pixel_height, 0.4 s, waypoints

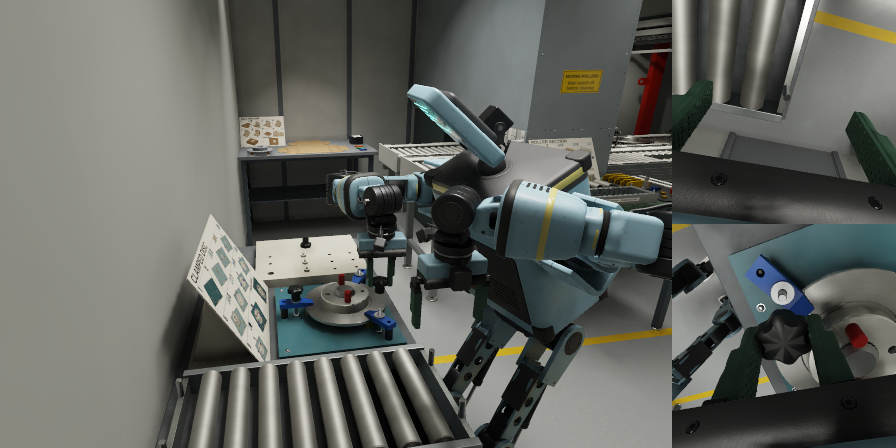R 103 482 917, 0 100 0, -100 0 -8, 37. L 200 423 662, 0 100 0, 98 0 18, 110. Base. Camera 622, 0 34 94, 100 1 0

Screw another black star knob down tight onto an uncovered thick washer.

R380284131499496500487 L446316198501500500500 B500500500
